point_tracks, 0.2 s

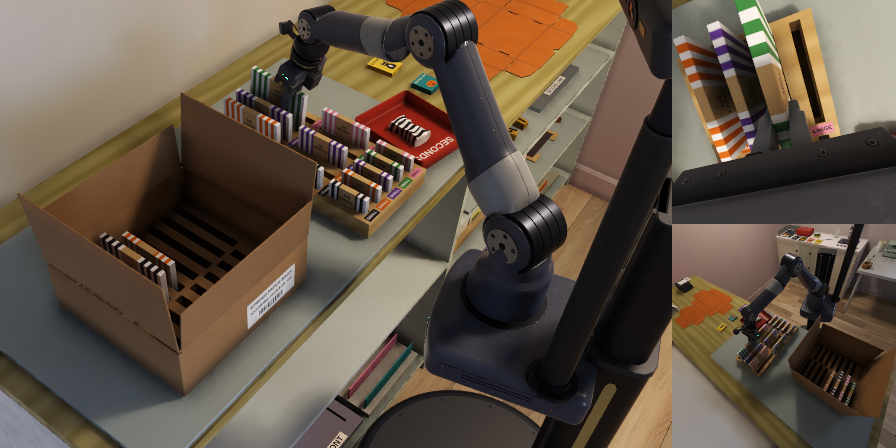R -105 -278 1702, -32 53 79, 59 -54 60, 14. Base. Camera 1121, 6 -71 -70
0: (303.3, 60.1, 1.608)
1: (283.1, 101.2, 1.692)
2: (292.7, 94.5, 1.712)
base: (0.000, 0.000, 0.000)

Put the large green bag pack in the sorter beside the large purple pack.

0: (300.4, 63.7, 1.619)
1: (282.9, 105.6, 1.703)
2: (291.4, 99.7, 1.721)
